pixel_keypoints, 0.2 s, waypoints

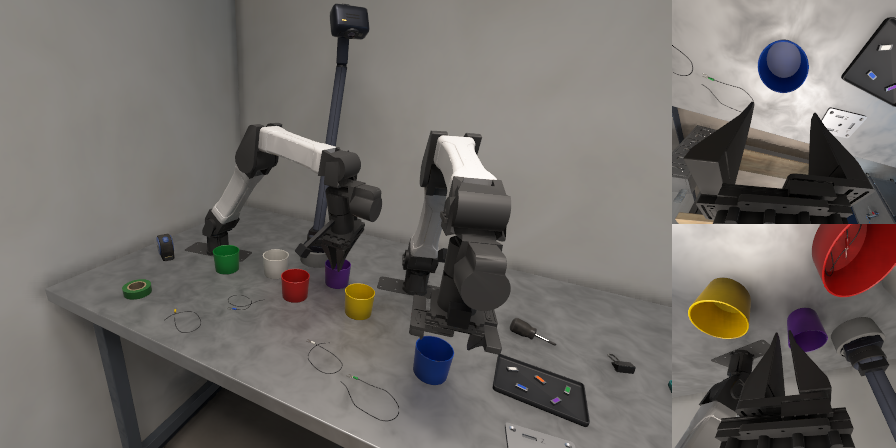R 1 103 861, 10 79 61, -85 -26 47, 13. L 187 194 603, -7 94 34, 96 16 -23, 75. Camera 507, 6 -93 -37

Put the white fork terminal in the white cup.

R491508485502570483494565482 L621575500
